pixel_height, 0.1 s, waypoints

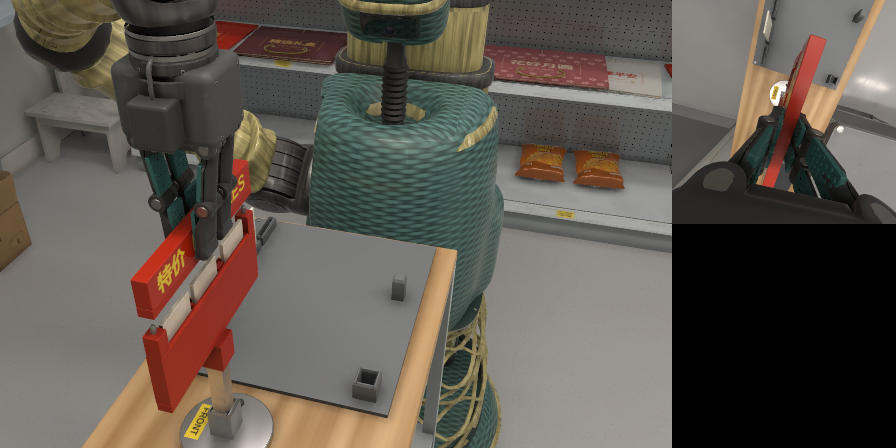R -117 325 477, 0 100 0, 96 0 -28, 13. Camera 588, 0 56 83, 100 0 0

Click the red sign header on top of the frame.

R199240248500500500487
